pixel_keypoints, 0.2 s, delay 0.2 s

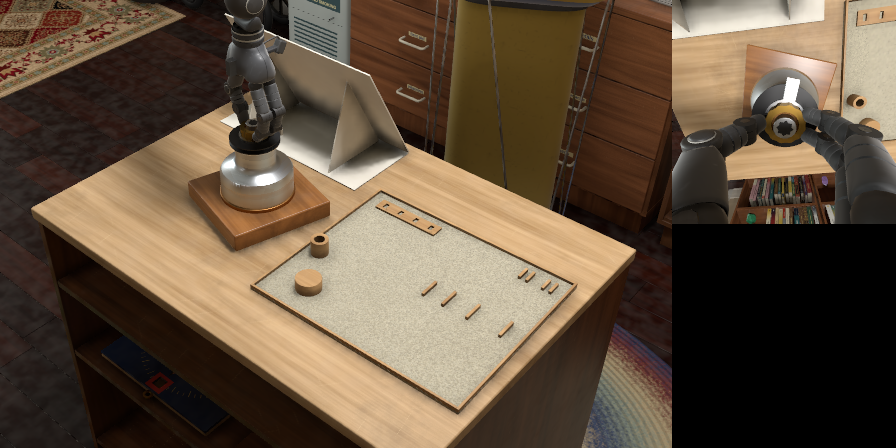R -162 -199 1808, 0 78 62, 63 48 -60, 45, tips 0 -34 176, 15 32 178, -15 34 178. Base. Camera 1175, 0 -78 -62

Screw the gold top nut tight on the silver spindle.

R415267499415337499420358500t500520494i500486497m500484496 B500500500
